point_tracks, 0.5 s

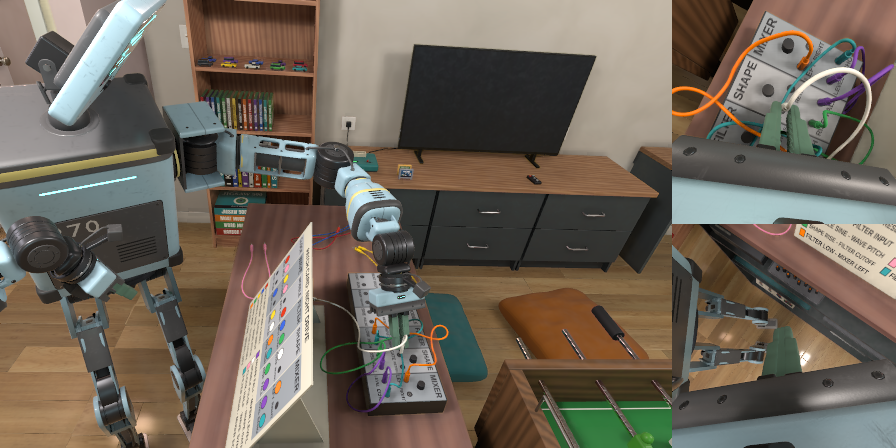R -415 136 823, 28 50 82, 77 39 -50, 0. L 140 258 897, 9 99 9, -95 11 -28, 9. Base. Camera 781, 7 -83 -55
0: (80.4, 266.4, 0.725)
1: (124.8, 288.9, 0.828)
2: (130.0, 293.7, 0.818)
10: (395.0, 287.4, 0.887)
11: (393.3, 342.6, 0.893)
12: (405.2, 340.1, 0.901)
base: (0.000, 0.000, 0.000)

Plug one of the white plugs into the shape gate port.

0: (80.7, 266.5, 0.725)
1: (125.0, 288.9, 0.828)
2: (130.3, 293.8, 0.818)
10: (394.5, 288.6, 0.890)
11: (394.5, 343.1, 0.898)
12: (402.8, 341.3, 0.904)
